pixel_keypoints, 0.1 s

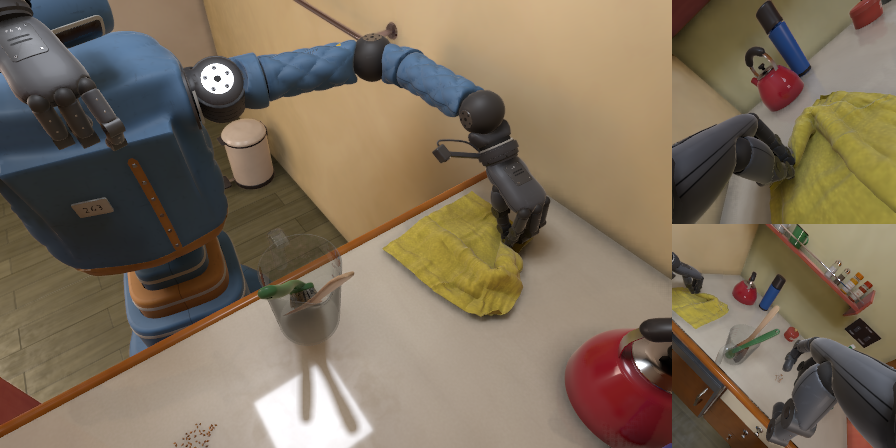R -280 -98 497, 5 67 74, 68 52 -52, 28, tips 17 16 108, 27 77 109, 6 44 75, -13 40 66. L 306 22 743, 14 77 62, -48 -49 72, 0, tips 16 -39 125, 24 -53 125, 6 -50 126, -13 -48 120. Camera 602, -5 -67 -74

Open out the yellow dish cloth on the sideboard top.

R206223500254361502272389498t500500500i500500500m500500500r500501499 L680434500666513503675522504t502481493i499510496m500506497r500500500
